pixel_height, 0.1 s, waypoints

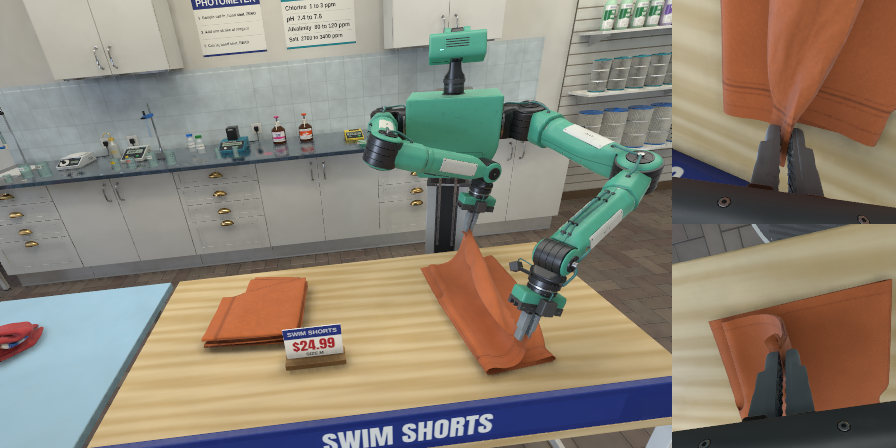R 411 591 1095, -20 98 -3, 98 20 7, 4. L 402 660 655, -30 94 -18, 95 31 6, 8. Base. Camera 741, -4 44 90, 100 8 0

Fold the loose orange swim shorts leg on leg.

R474236110498496511496 L525339063499496517501 B500501500
